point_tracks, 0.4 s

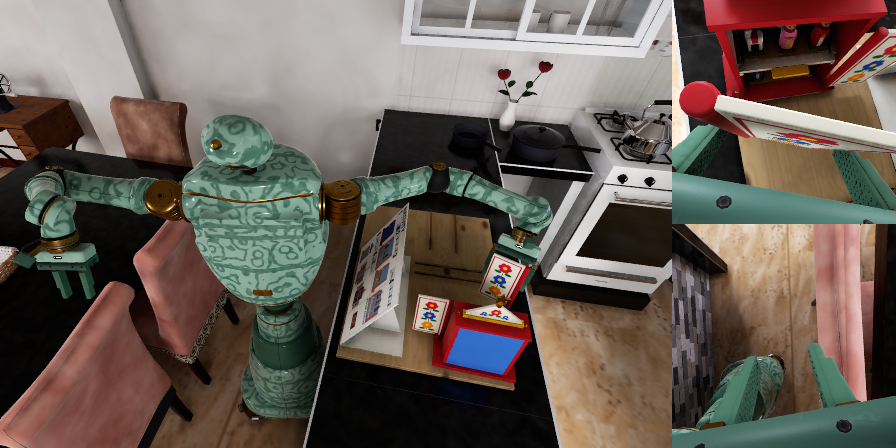R -611 162 871, 0 92 40, -100 -1 2, 46. L 491 160 1074, -31 92 24, -81 -39 43, 98. Base. Camera 1071, -1 -74 -68
0: (62.7, 246.1, 0.823)
1: (91.0, 291.5, 0.870)
2: (63.8, 291.0, 0.871)
10: (520.4, 240.3, 1.046)
11: (482.7, 268.6, 1.099)
12: (523.4, 286.8, 1.049)
base: (0.000, 0.000, 0.000)

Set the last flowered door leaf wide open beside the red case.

0: (62.9, 246.0, 0.823)
1: (91.2, 291.4, 0.870)
2: (64.0, 290.9, 0.871)
10: (520.4, 240.2, 1.046)
11: (484.8, 269.4, 1.097)
12: (521.4, 285.7, 1.052)
base: (-0.001, 0.002, -0.053)
